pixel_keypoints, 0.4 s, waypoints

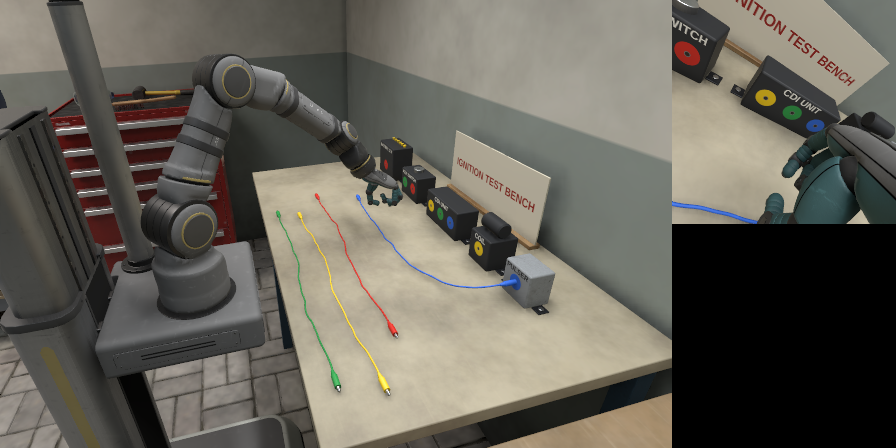R 122 -44 1060, 2 82 57, 99 6 -12, 10, tips 15 23 90, 14 56 91, 6 37 62. Base. Camera 535, -3 -88 -47

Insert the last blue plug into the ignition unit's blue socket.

R527397575522456568530455574t500500500m500500500 B500500500
